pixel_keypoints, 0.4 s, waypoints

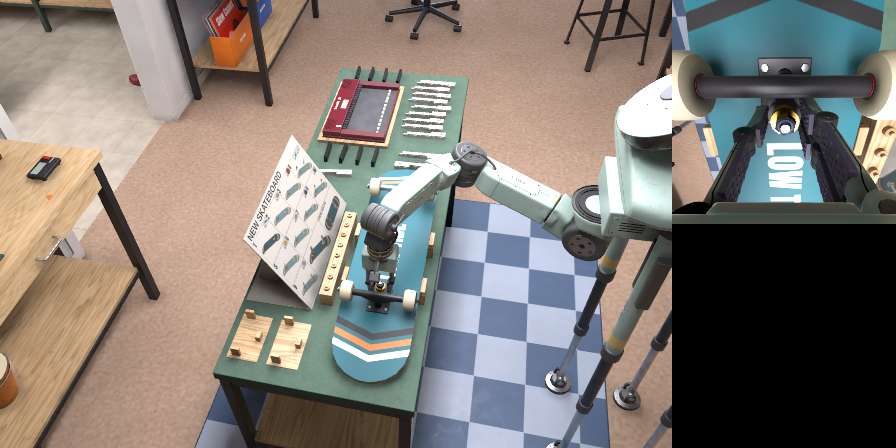R 117 163 1555, 6 69 72, -97 -13 21, 32. Base. Camera 1346, -7 -69 -72

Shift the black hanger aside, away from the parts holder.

R543538496547586497540583492
